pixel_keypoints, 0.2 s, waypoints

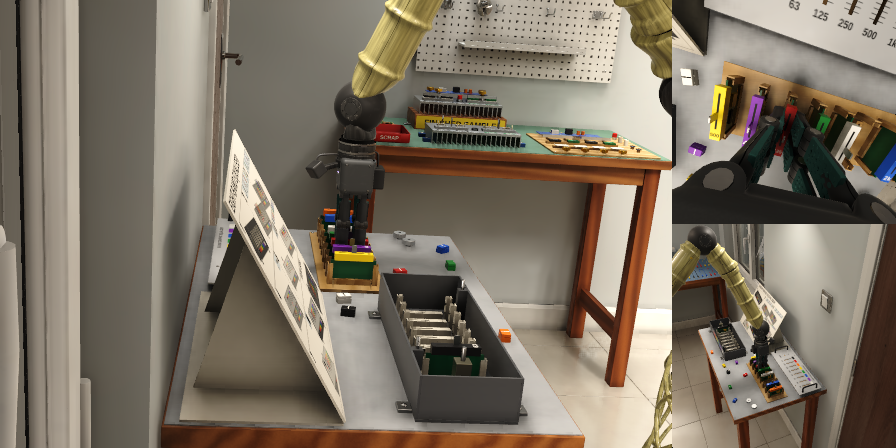R 24 26 1592, -7 96 28, -8 -29 96, 11. Camera 517, 7 -96 -28

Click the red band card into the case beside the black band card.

R519404497513508500513503494
